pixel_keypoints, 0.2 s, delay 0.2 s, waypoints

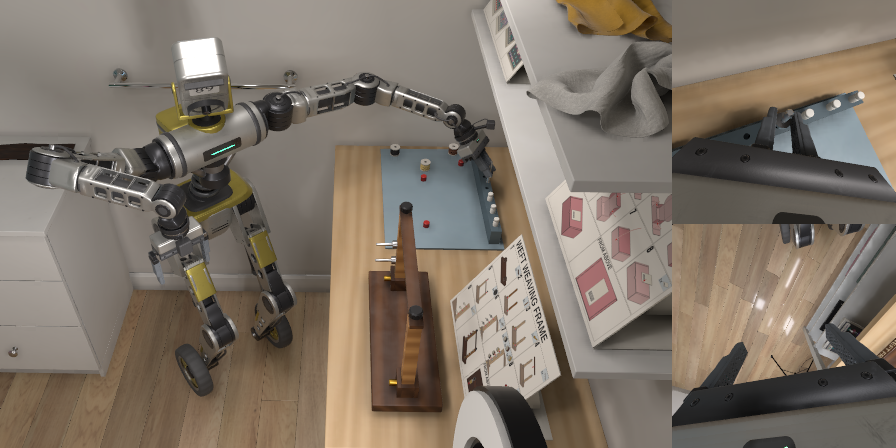R -364 103 1598, 0 73 68, 79 -42 45, 110. L 480 -166 2090, 58 78 25, -52 59 -62, 20. Base. Camera 1437, 0 -73 -68

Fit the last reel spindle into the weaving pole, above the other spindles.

R340508500 L624365478644416481647409474 B500500500
